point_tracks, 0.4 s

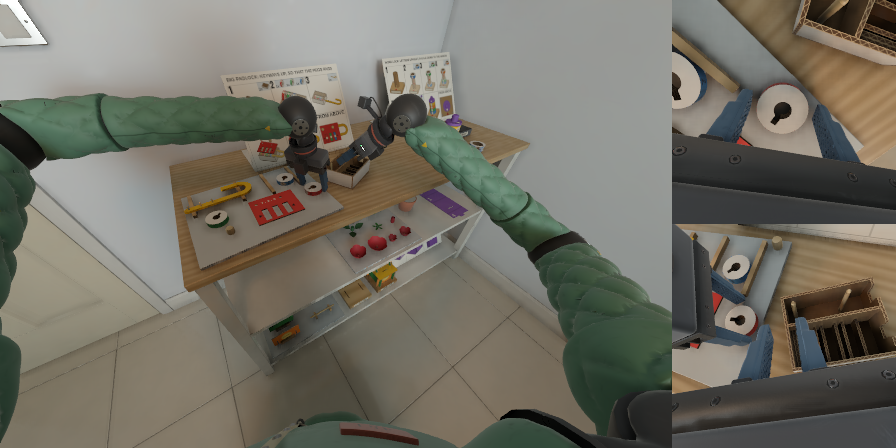R 24 -194 655, -64 23 73, 49 -61 63, 26. L -68 -121 677, 10 57 82, 90 30 -31, 66. Base. Camera 412, 0 -72 -69
0: (374.9, 135.5, 0.568)
1: (339.5, 160.2, 0.641)
2: (346.9, 153.6, 0.670)
10: (304.3, 149.7, 0.579)
11: (325.2, 186.4, 0.664)
12: (300.5, 179.5, 0.691)
base: (0.000, 0.000, 0.000)

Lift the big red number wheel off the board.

0: (374.9, 135.4, 0.567)
1: (339.5, 160.1, 0.641)
2: (346.9, 153.5, 0.669)
10: (304.8, 152.0, 0.584)
11: (325.4, 188.2, 0.668)
12: (300.8, 181.3, 0.695)
